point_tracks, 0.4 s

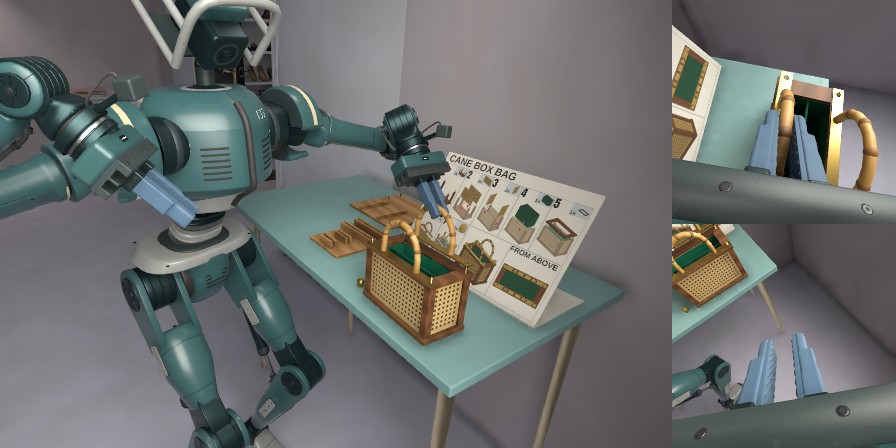R -190 -15 535, 68 64 36, 12 39 -91, 17. L 205 -26 852, 33 91 -25, -86 18 -47, 12. Base. Camera 1321, 2 -92 -40
0: (99.5, 143.8, 0.492)
1: (186.5, 205.9, 0.552)
2: (180.5, 216.4, 0.518)
10: (415.2, 157.6, 0.882)
11: (431.7, 211.3, 0.845)
12: (443.5, 208.6, 0.860)
base: (0.000, 0.000, 0.000)

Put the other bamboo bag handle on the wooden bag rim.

0: (99.4, 143.8, 0.492)
1: (186.4, 205.8, 0.552)
2: (180.4, 216.4, 0.518)
10: (414.8, 160.8, 0.885)
11: (433.3, 214.1, 0.850)
12: (441.0, 212.3, 0.860)
